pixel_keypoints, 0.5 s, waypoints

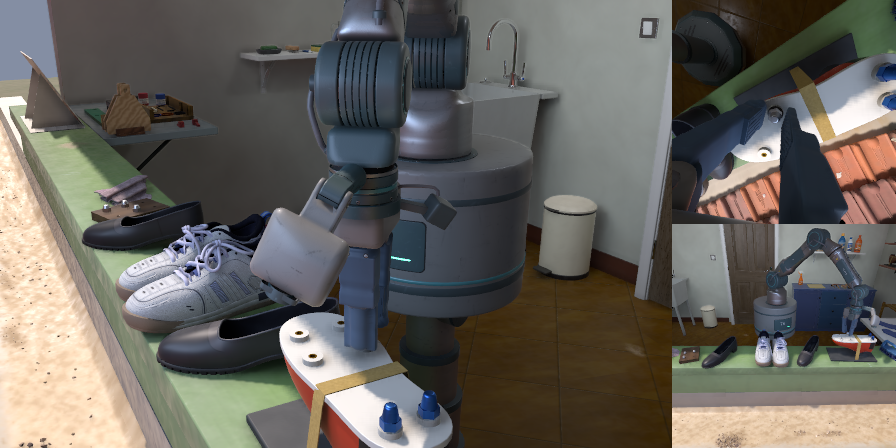R 26 111 669, 1 94 34, -31 32 -89, 24. Base. Camera 470, -1 -95 -33

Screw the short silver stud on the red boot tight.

R537493506519651496554670516 B500500500
